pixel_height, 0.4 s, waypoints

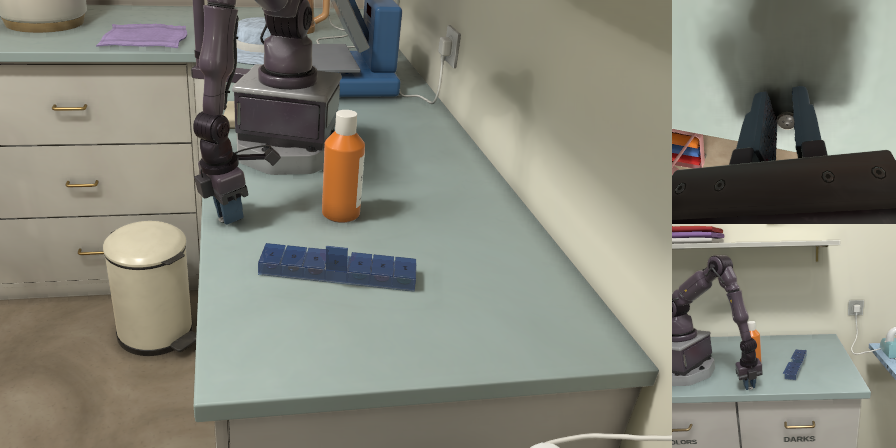R -173 636 1107, 13 99 9, 54 0 -84, 18. Camera 652, 2 51 86, 100 -5 0

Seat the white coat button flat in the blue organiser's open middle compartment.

R235205035501506495498
